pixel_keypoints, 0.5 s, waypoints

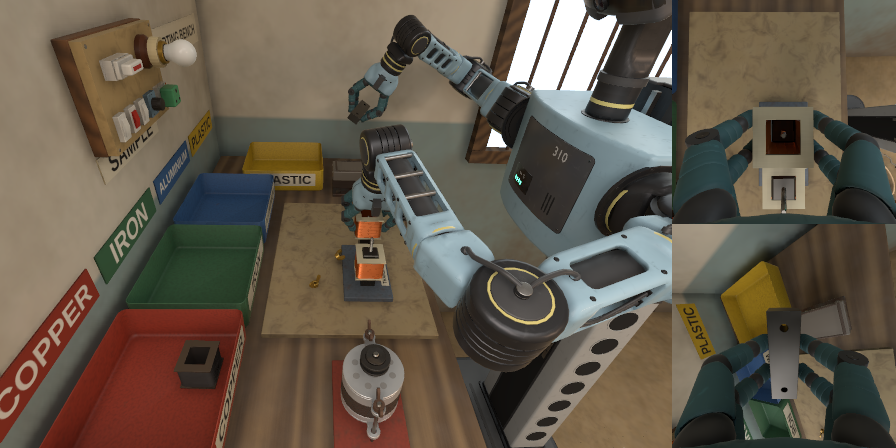R 65 -307 975, -50 57 66, 80 59 10, 23, tips 19 -19 130, 19 20 131, -19 20 131, -19 -19 131. L 69 -10 760, -4 50 87, 100 3 3, 48, tips 19 31 131, 19 -33 131, -19 -33 131, -19 32 131. Base. Camera 564, 4 -81 -58

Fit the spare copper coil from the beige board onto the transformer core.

R549273499519324500527334498t500525489i500458472m500458471r501541474 L539452512543500510518500511t500485496i500524494m500524494r500476493 B500500500
